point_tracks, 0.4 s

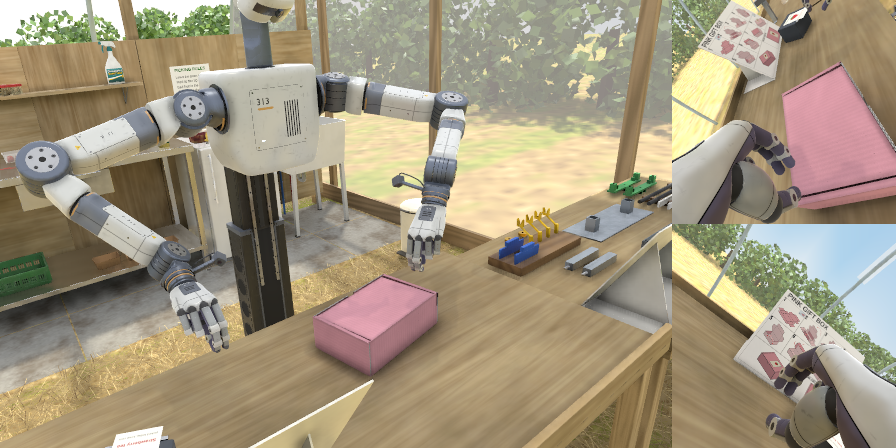R -231 233 922, 34 93 -10, 46 -26 -85, 29, tips 15 25 124, 23 69 125, 7 69 125, -10 40 66, -21 39 60. L 199 91 1127, 7 93 36, 47 -35 81, 21, tips 15 -29 124, 24 -65 125, 6 -65 125, -10 -40 66, -22 -39 60. Base. Camera 669, -7 -93 -36
0: (196.6, 284.5, 0.934)
1: (213.0, 343.6, 0.943)
2: (219.4, 342.4, 0.902)
3: (0.015, 0.025, 0.124)
4: (0.023, 0.069, 0.125)
5: (0.007, 0.069, 0.125)
6: (-0.010, 0.040, 0.066)
7: (-0.021, 0.039, 0.060)
10: (418.8, 214.0, 1.083)
11: (421.7, 257.9, 1.143)
12: (416.1, 265.0, 1.110)
13: (0.015, -0.029, 0.124)
14: (0.024, -0.065, 0.125)
15: (0.006, -0.065, 0.125)
16: (-0.010, -0.040, 0.066)
17: (-0.022, -0.039, 0.060)
base: (0.000, 0.000, 0.000)

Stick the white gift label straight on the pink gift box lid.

0: (154.9, 305.9, 0.890)
1: (168.3, 369.9, 0.890)
2: (167.3, 370.4, 0.844)
5: (0.006, 0.069, 0.125)
7: (-0.021, 0.039, 0.059)
10: (418.8, 214.1, 1.083)
11: (421.7, 257.9, 1.143)
12: (416.1, 265.0, 1.111)
14: (0.024, -0.064, 0.126)
16: (-0.010, -0.041, 0.066)
17: (-0.021, -0.039, 0.059)
